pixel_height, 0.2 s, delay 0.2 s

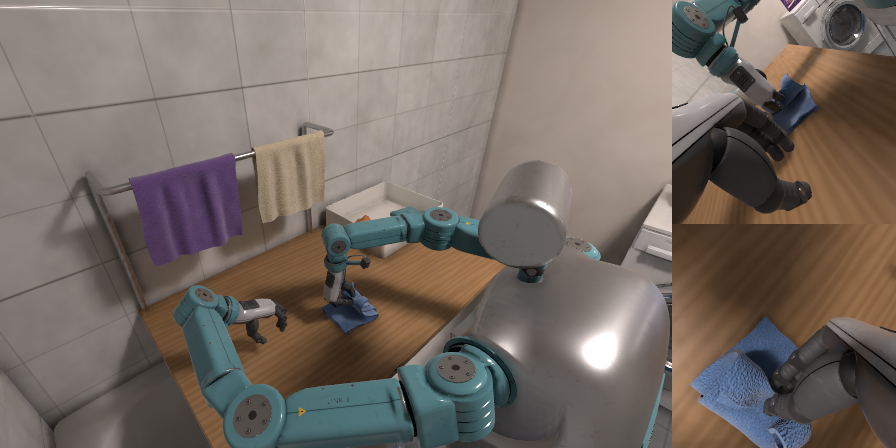R 31 701 733, 49 80 36, -63 61 -48, 4, tips 12 32 126, 21 51 126, 4 52 126. L -168 660 576, 18 97 14, -76 23 -61, 36, tips 15 -21 124, 21 -72 125, 4 -72 125. Base. Camera 762, -1 51 86, 100 1 0

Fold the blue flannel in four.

R345303053504500497496t503516495i499492496m501496498 L271331103500500500499t500500499i500500500m500500499 B500500500
